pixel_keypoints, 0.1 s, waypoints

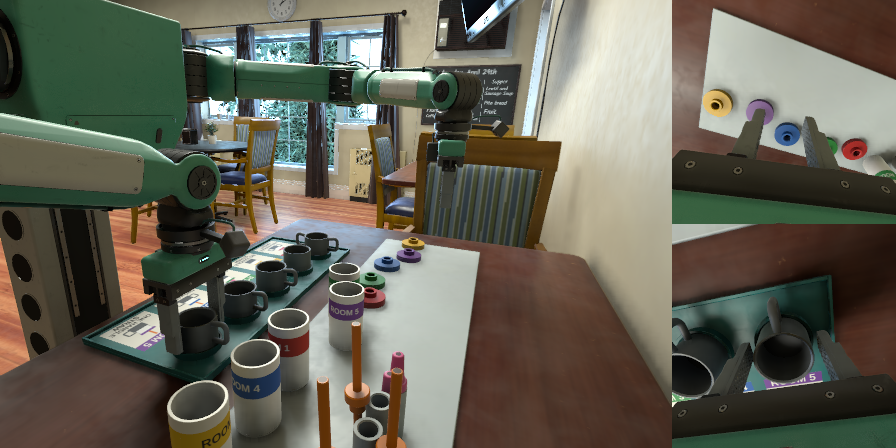R -193 144 524, -1 96 28, -40 26 -88, 71. L 224 -51 777, -2 96 28, -23 27 -93, 42. Base. Camera 326, 2 -96 -28

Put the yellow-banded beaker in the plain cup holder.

R350485447382595455331641448 L613373501608467501607457501 B500499500
